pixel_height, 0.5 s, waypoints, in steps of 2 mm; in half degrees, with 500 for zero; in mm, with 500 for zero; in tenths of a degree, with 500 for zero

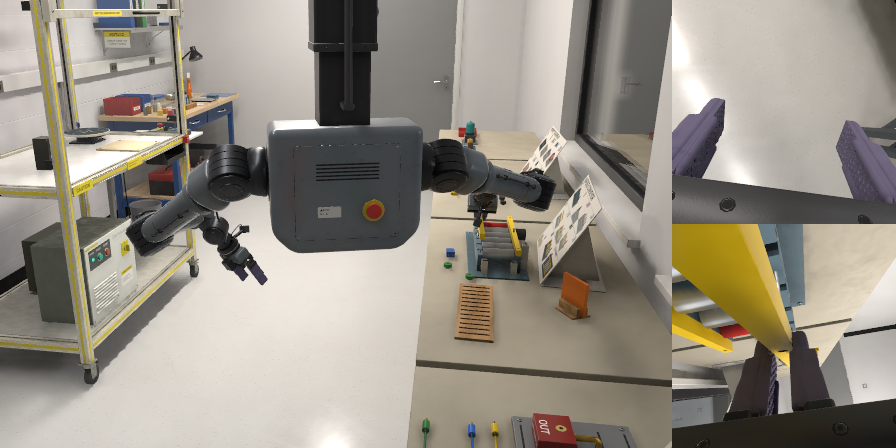R 497 678 2157, 12 66 74, -99 -1 17, 16. L -268 806 1916, 47 85 25, 68 -16 -72, 94. Base. Camera 1657, 0 31 95, 100 0 0

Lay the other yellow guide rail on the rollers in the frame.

R478217484501500500484 L252277426500500500500 B500500500
